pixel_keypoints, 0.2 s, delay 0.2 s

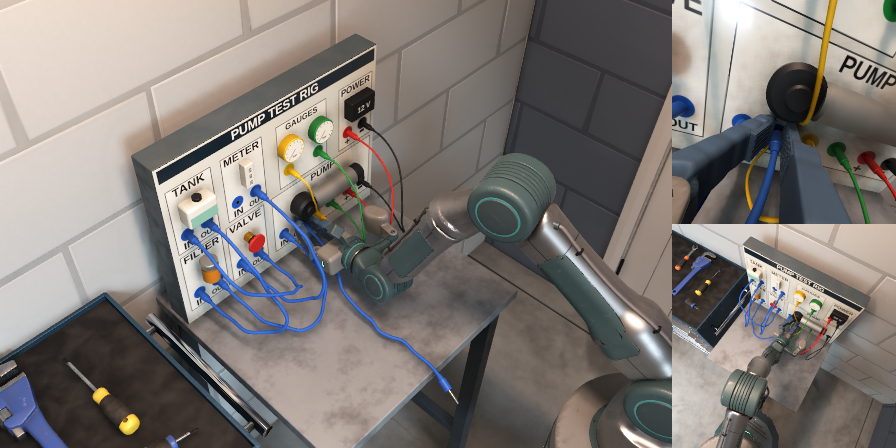R -63 -6 1542, -66 -45 61, 75 -51 43, 13. Base. Camera 2057, 0 -70 -71

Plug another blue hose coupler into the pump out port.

R507535501462504499479488503 B501500500
